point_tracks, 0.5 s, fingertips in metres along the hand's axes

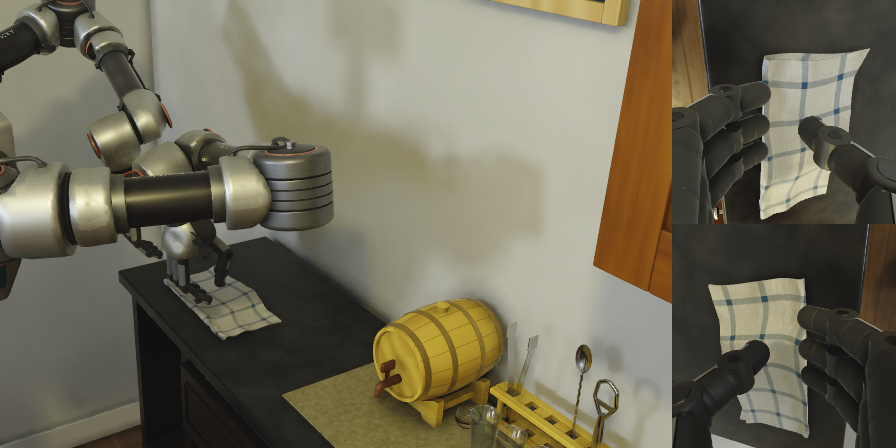R -219 105 1428, 24 80 55, -79 49 -37, 19, tips 0 -19 145, 23 18 147, 0 18 146, -23 18 146. L -337 34 1584, 24 80 56, 79 -49 36, 19, tips 0 19 145, 23 -18 147, 0 -18 146, -23 -18 146. Base. Camera 1685, 4 -92 -40
0: (184.8, 228.6, 1.362)
1: (217.8, 278.0, 1.435)
2: (198.5, 289.7, 1.421)
3 thumb: (0.000, -0.019, 0.145)
4 index: (0.023, 0.018, 0.147)
5 middle: (0.000, 0.018, 0.146)
6 ring: (-0.023, 0.018, 0.146)
10: (136.2, 189.5, 1.518)
11: (168.2, 235.6, 1.591)
12: (150.6, 245.7, 1.577)
13 thumb: (0.000, 0.019, 0.145)
14 index: (0.023, -0.018, 0.147)
15 middle: (0.000, -0.018, 0.146)
16 ring: (-0.023, -0.018, 0.146)
base: (0.000, 0.000, 0.000)

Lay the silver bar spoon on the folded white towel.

0: (186.9, 223.2, 1.361)
1: (219.9, 273.1, 1.434)
2: (198.2, 285.8, 1.418)
3 thumb: (0.000, -0.024, 0.147)
4 index: (0.023, 0.024, 0.148)
5 middle: (0.000, 0.022, 0.148)
6 ring: (-0.023, 0.024, 0.148)
10: (138.1, 183.8, 1.516)
11: (169.0, 231.2, 1.589)
12: (151.2, 241.0, 1.574)
